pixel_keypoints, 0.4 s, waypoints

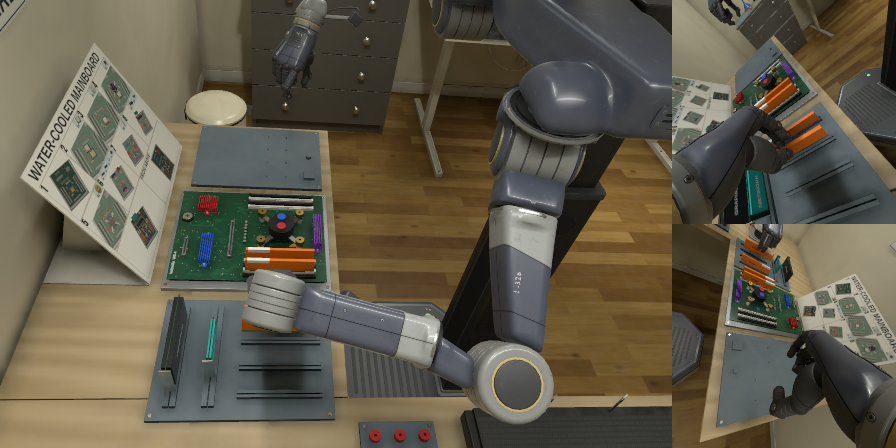R -90 -301 1202, -10 69 72, -44 61 -65, 32, tips 15 15 109, 16 80 109, 6 44 74, -10 40 66, -21 39 60. L -91 160 878, -11 70 71, 6 71 -70, 0, tips 15 -39 123, 24 -54 125, 6 -54 125, -9 -41 58, -21 -40 52. Base. Camera 825, 10 -69 -72

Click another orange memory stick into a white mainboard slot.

R463230500466295502453312498t500500500i500500500m500500500r500500500l500500500 L448522510445600510445586510t509451464i493529483m498526482r499498498l500499499 B500500500
